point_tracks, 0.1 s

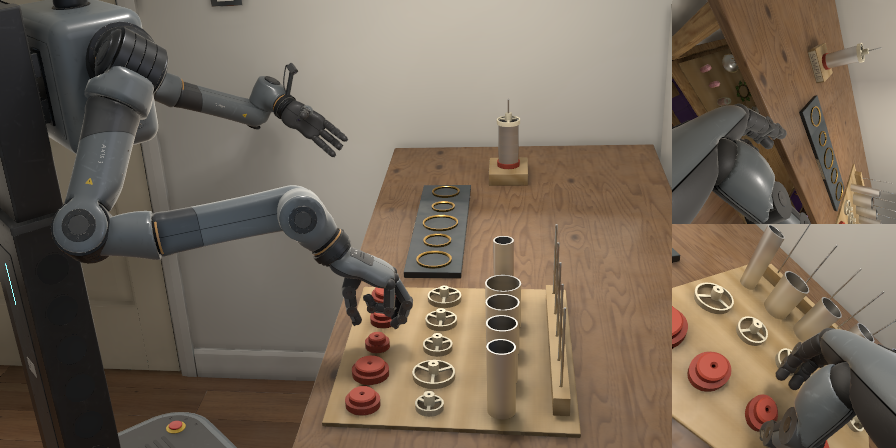R 66 152 1498, 7 91 40, 99 -3 -12, 47, tips 17 15 124, 26 78 125, 6 79 125, -13 40 67. L -33 -228 2189, 27 35 -90, -76 -50 -42, 96, tips 17 13 122, 29 -106 123, 6 -107 125, -18 -107 121. Base. Camera 821, -8 -91 -41
0: (370.7, 249.7, 1.449)
1: (354.7, 315.8, 1.501)
2: (395.3, 315.1, 1.494)
3: (0.017, 0.015, 0.124)
4: (0.026, 0.078, 0.125)
5: (0.006, 0.079, 0.125)
6: (-0.013, 0.040, 0.067)
10: (308.7, 115.7, 2.297)
11: (302.4, 114.6, 2.164)
12: (339.3, 140.8, 2.214)
13: (0.017, 0.013, 0.122)
14: (0.029, -0.106, 0.123)
15: (0.006, -0.107, 0.125)
16: (-0.018, -0.107, 0.121)
base: (0.000, 0.000, 0.000)

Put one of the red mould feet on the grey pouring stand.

0: (370.8, 249.6, 1.449)
1: (354.7, 315.7, 1.501)
2: (395.3, 315.0, 1.494)
4: (0.027, 0.078, 0.125)
5: (0.006, 0.078, 0.125)
6: (-0.013, 0.040, 0.066)
10: (308.8, 115.7, 2.296)
11: (302.5, 114.6, 2.164)
12: (339.4, 140.8, 2.213)
